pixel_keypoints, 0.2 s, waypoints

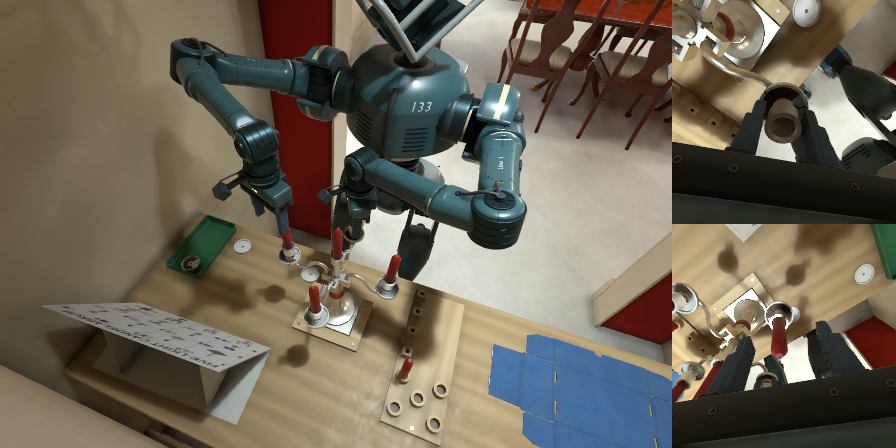R -143 -11 790, -2 64 77, -74 -53 42, 66. L 49 8 940, -4 67 74, -9 -74 66, 38. Base. Camera 961, 1 -64 -77

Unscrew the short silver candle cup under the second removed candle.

R427431499 L521453500519495493516512506 B500500500
